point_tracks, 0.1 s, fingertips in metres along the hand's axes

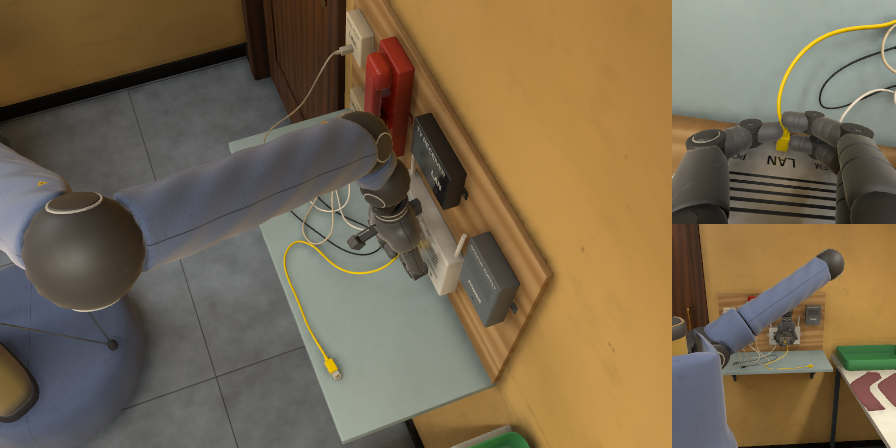R 119 54 1345, 18 44 88, -46 -75 47, 0, tips 0 -13 157, 15 6 159, -15 15 159. Base. Camera 1238, 0 -53 -85
0: (394.0, 223.3, 1.240)
1: (404.1, 257.4, 1.340)
2: (398.4, 248.7, 1.350)
3 thumb: (0.000, -0.013, 0.157)
4 index: (0.015, 0.006, 0.159)
5 middle: (-0.015, 0.015, 0.159)
base: (0.000, 0.000, 0.000)

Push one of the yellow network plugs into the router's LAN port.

0: (393.3, 224.0, 1.239)
1: (403.3, 258.0, 1.340)
2: (397.6, 249.5, 1.349)
3 thumb: (0.000, -0.008, 0.153)
4 index: (0.015, 0.005, 0.156)
5 middle: (-0.015, 0.009, 0.156)
base: (0.000, 0.000, 0.001)
